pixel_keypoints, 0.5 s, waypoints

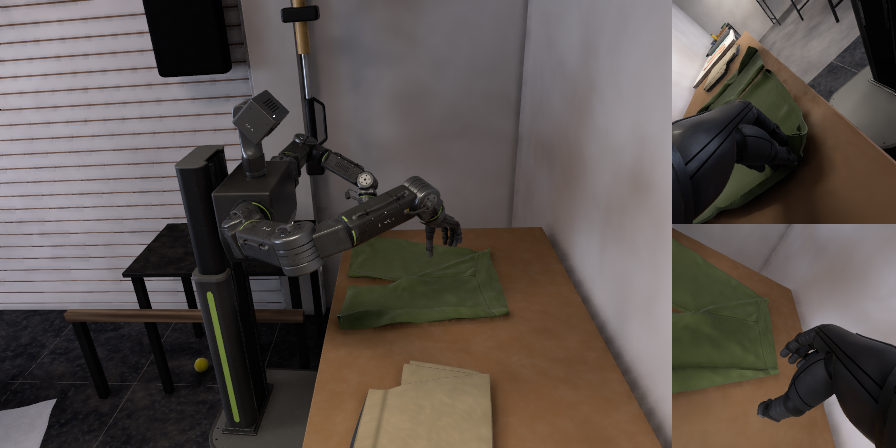R 255 57 1285, 8 90 43, 68 -37 63, 59, tips 13 4 105, 18 75 106, 3 75 105, -11 76 103, -24 77 91. L 102 48 1881, 7 91 40, 14 -40 90, 0, tips 11 -34 106, 18 -43 106, 1 -41 106, -11 -39 102, -23 -40 92. Base. Camera 888, -8 -90 -43

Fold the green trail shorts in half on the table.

R601466500591543498611522501t500500500i500500500m500499500r500500500l500499500 L525471504528514504528518504t504471488i498516492m503508496r500500500l500500500 B500500500
